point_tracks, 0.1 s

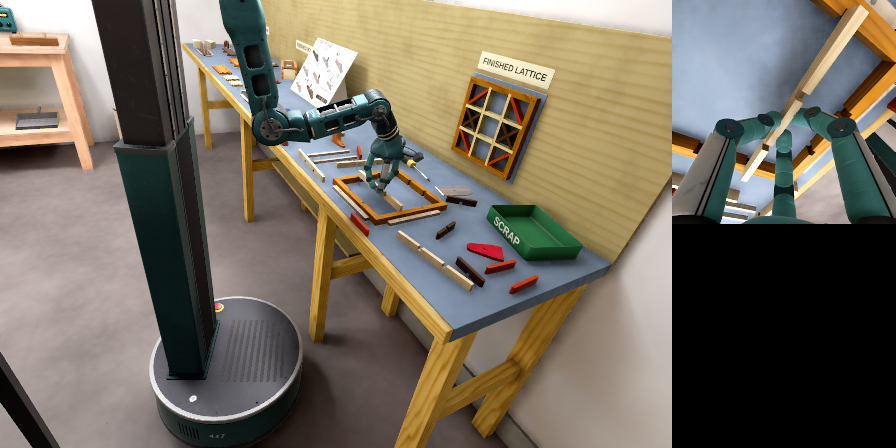R 126 -112 1083, -15 84 52, -88 13 -46, 13, tips 0 -11 153, 15 8 154, -15 8 154. Base. Camera 1393, 10 -83 -55
0: (387.2, 145.7, 1.020)
1: (382.7, 184.1, 1.091)
2: (373.4, 185.1, 1.075)
3: (0.000, -0.011, 0.153)
4: (0.015, 0.008, 0.154)
5: (-0.015, 0.008, 0.154)
base: (0.000, 0.000, 0.000)

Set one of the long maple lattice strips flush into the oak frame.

0: (387.0, 147.1, 1.022)
1: (380.7, 185.5, 1.090)
2: (375.0, 186.2, 1.081)
3: (0.000, 0.009, 0.142)
4: (0.000, 0.000, 0.146)
5: (0.000, 0.000, 0.145)
